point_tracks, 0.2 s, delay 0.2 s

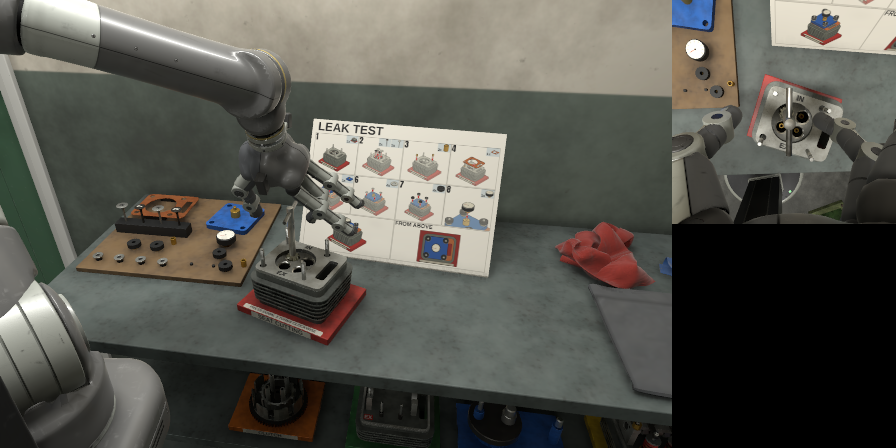R -89 -22 869, 8 61 79, 97 12 -20, 84, tips 0 -62 176, 30 124 157, 0 45 175, -30 123 158. Base. Camera 622, 0 -86 -52
0: (273.9, 164.2, 0.774)
1: (259.2, 207.6, 0.879)
2: (313.8, 214.1, 0.858)
3: (0.000, -0.062, 0.176)
4: (0.030, 0.124, 0.157)
5: (0.000, 0.045, 0.175)
6: (-0.030, 0.123, 0.158)
base: (0.000, 0.000, 0.000)

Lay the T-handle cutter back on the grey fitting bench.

0: (283.4, 184.4, 0.764)
1: (266.1, 216.7, 0.870)
2: (306.0, 214.7, 0.877)
3: (0.000, -0.047, 0.173)
5: (0.000, 0.026, 0.160)
6: (-0.030, 0.125, 0.157)
